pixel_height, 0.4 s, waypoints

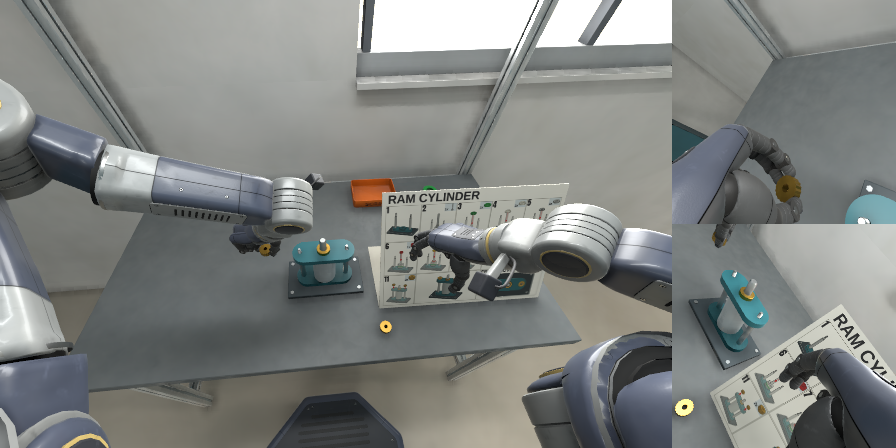R 193 445 255, 0 100 0, -57 0 82, 76, tips 14 1 124, 23 93 126, 6 93 126, -10 40 66, -22 39 59. L -155 474 326, 0 100 0, 85 0 -52, 20, tips 16 -30 124, 23 -64 125, 6 -66 125, -10 -43 56, -22 -42 51. Base. Head -5 50. Camera 646, 0 77 64, 100 0 0

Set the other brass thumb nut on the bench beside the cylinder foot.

R433269201t500500500i500500500m500500500r500500500l500500500 L260263118500578500485t502481494i499508498m500509496r500500500l501501500 B500500500
